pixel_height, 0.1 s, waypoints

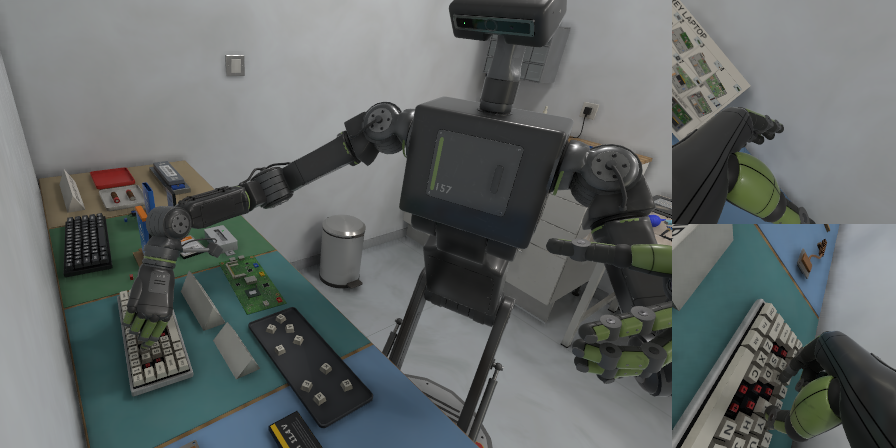R -327 584 600, -42 90 -6, 38 11 -92, 17, tips 15 24 124, 15 69 125, 7 44 75, -10 40 66, -21 39 60. L 229 200 294, -96 17 22, 20 -14 97, 96, tips 15 12 123, 21 -106 124, 4 -106 125, -13 -107 122, -28 -104 102. Base. Camera 633, 4 46 89, 100 -8 0

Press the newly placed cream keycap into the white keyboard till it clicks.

R144331054501502500501t500499500i501501500m500500500l500500500 L573286433500500500500 B500500500
